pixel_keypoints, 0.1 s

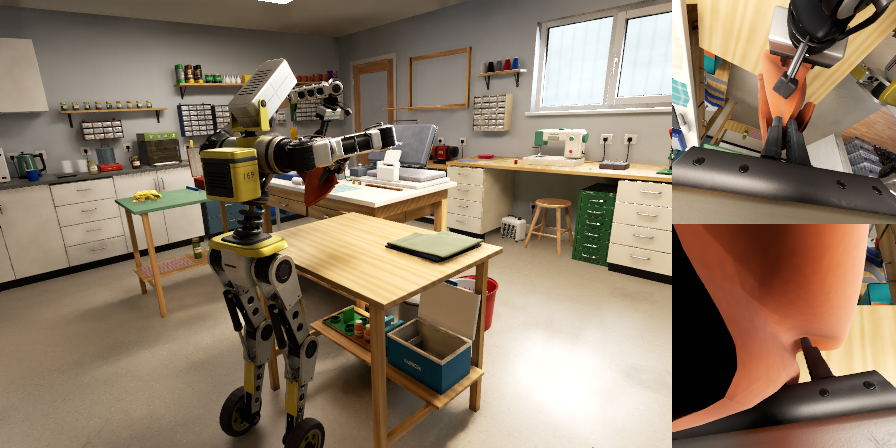R -52 -199 1750, -52 62 58, 57 -25 78, 47. L -59 -388 1708, -27 84 48, -58 25 -78, 7. Base. Camera 549, -5 -96 -27

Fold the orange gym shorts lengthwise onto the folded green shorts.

R503402499485432502492429496 L493326500485366503487365497 B500500500
